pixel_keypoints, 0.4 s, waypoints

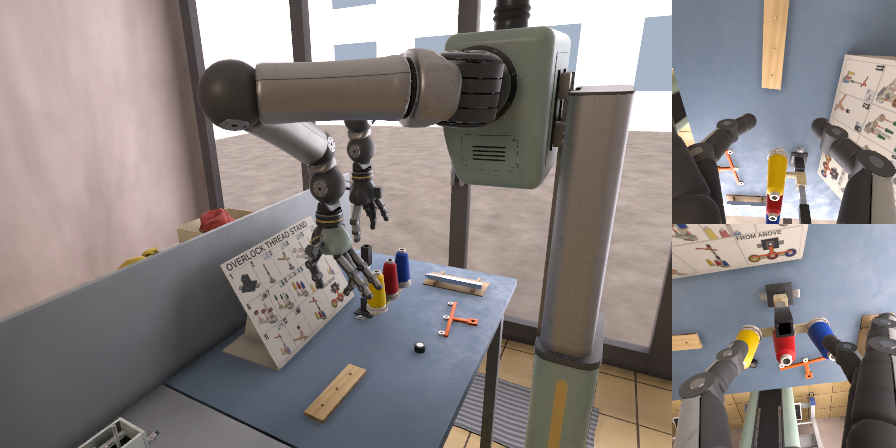R 83 14 1254, 7 92 38, 53 -36 77, 75, tips 0 -46 149, 23 88 141, 0 47 151, -23 91 138. L -6 139 988, 5 95 32, -85 -13 50, 54, tips 0 37 145, 23 -102 129, 0 -35 147, -23 -103 129. Base. Camera 701, -5 -94 -33

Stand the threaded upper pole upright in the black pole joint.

R526446500515520484539493515t500470495i500491504m500528495r500483509 L493516500482585502511596498t500500500i500500500m500500500r500499500 B500500500
